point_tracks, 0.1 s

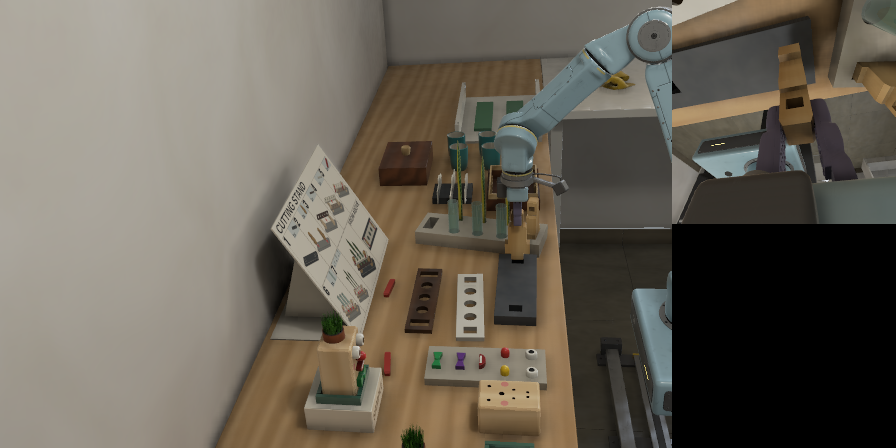R 396 -11 1724, 11 88 46, 22 -47 86, 21. Camera 959, -11 -88 -46
0: (516.4, 167.7, 1.669)
1: (516.4, 222.4, 1.707)
2: (516.8, 213.7, 1.742)

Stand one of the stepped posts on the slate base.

0: (516.6, 170.9, 1.672)
1: (516.6, 224.4, 1.713)
2: (516.9, 217.7, 1.740)
